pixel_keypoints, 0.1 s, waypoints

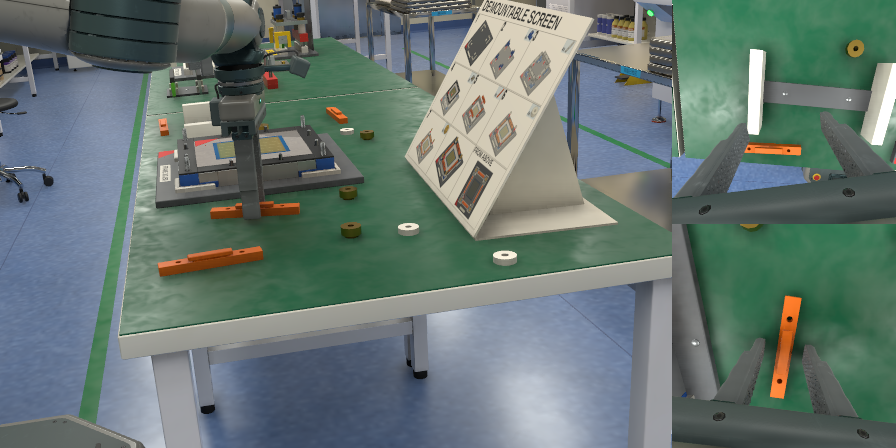R -120 -29 1225, 7 94 33, -3 33 -94, 48. L -290 -337 1790, 7 94 33, 41 27 -87, 89. Base. Camera 385, -7 -94 -33

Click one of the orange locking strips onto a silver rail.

R409350500420459500415480500 L357179500 B500500500
